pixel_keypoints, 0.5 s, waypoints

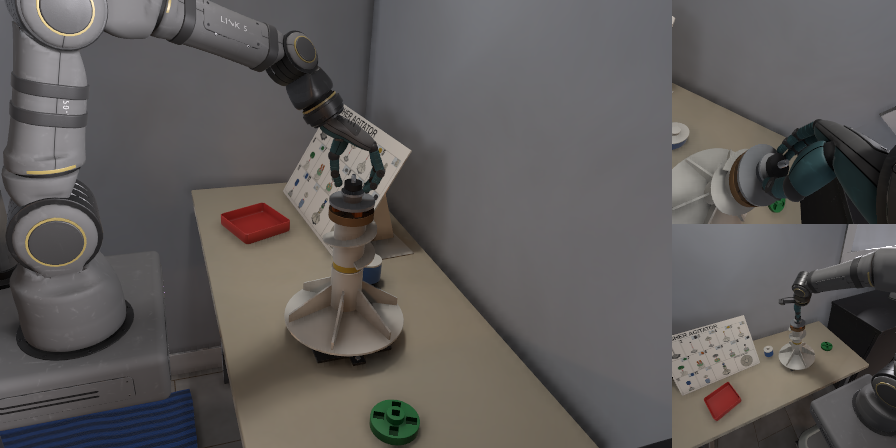R 28 -68 878, -6 88 47, 99 13 -10, 34, tips 13 16 104, 18 63 105, 4 62 105. Base. Camera 657, 5 -88 -47

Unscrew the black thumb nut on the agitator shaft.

R523328496516426521521446473t500500500i500501500m500500500 B500500500
